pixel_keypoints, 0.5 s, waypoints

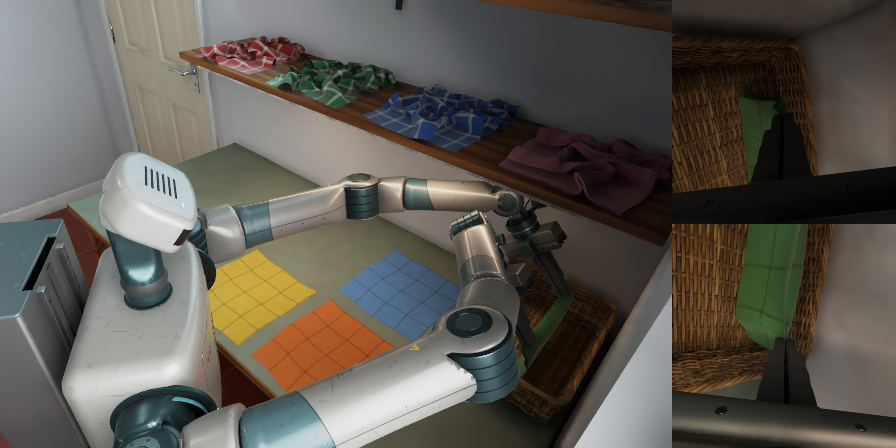R 393 237 934, 49 86 16, 59 -19 -78, 2. L 526 156 1056, 55 83 11, 56 -26 -79, 2. Base. Camera 1647, 4 -81 -58

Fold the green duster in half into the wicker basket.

R679610497701687481708687486 L714549486743612488737614483 B500500500
